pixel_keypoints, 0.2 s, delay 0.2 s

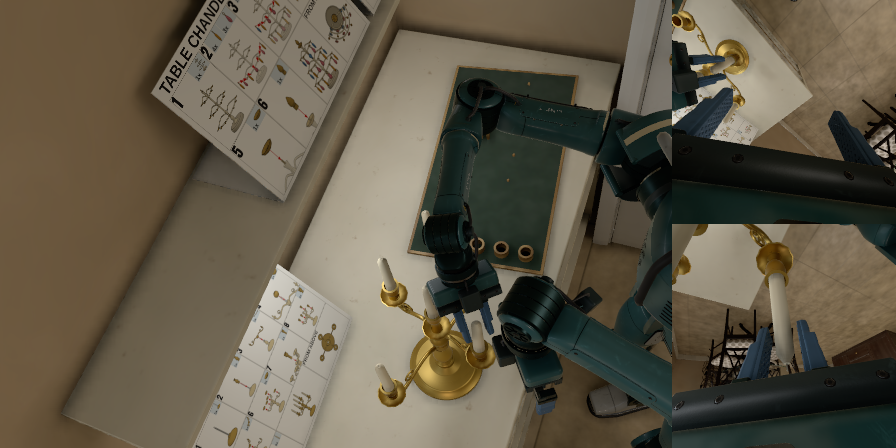R 243 183 1299, 33 81 49, 93 -37 -1, 30. L 268 198 1049, 21 48 85, 22 83 -52, 110. Base. Camera 1626, -21 -48 -85

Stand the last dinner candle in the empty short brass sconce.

R619561491622651491652633491 L691665500 B500500500
